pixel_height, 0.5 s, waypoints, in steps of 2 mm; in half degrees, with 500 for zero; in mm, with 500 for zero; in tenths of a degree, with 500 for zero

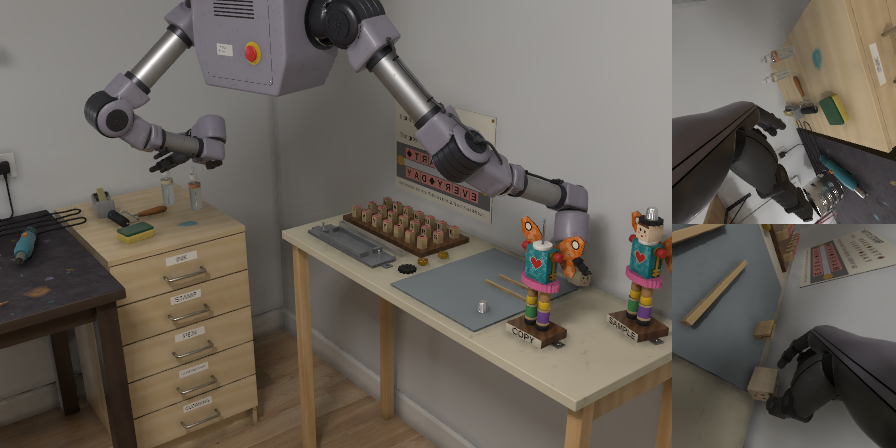R 559 788 1681, 58 77 26, -33 -7 94, 26, tips 16 18 124, 23 75 126, 5 43 74, -11 40 66, -27 38 59. L -514 631 2053, -90 42 -14, 3 -24 -97, 96, tips 15 12 123, 26 -105 124, 5 -106 125, -16 -106 122, -40 -102 103. Base. Camera 1643, -1 37 93, 100 3 0

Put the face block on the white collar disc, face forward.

R579269420499500500500t500500500i500500500m500500499r500500499l500500500 L157167506500500500500 B500500500
